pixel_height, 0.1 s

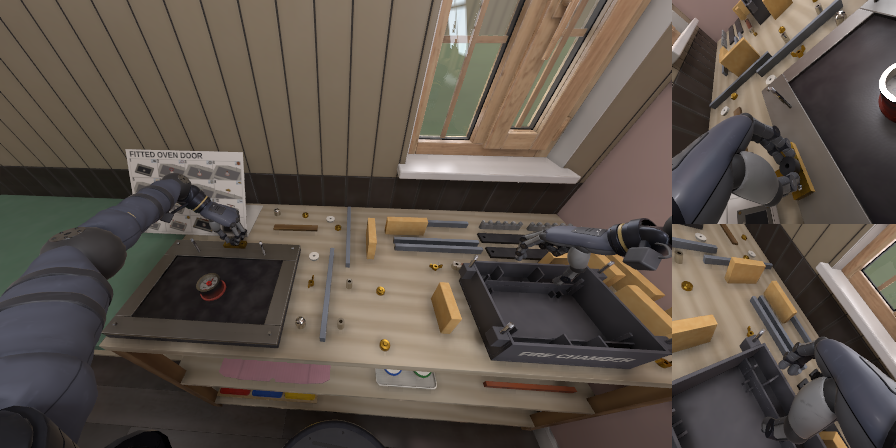R 462 413 312, 0 100 0, -45 0 89, 63, tips 15 8 124, 23 86 126, 6 86 125, -10 40 66, -21 39 60. L -345 538 519, -1 100 2, -100 -1 5, 17, tips 17 -31 124, 24 -63 125, 7 -64 125, -10 -43 56, -22 -42 50. Base. Head 8 42. Camera 598, 0 67 74, 100 0 0

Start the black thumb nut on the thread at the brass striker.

R539266185500500500501t500500500m500500500r500500500l500500500 L232238060499500500486t500493498i499504499m500504499r500500500l500500500
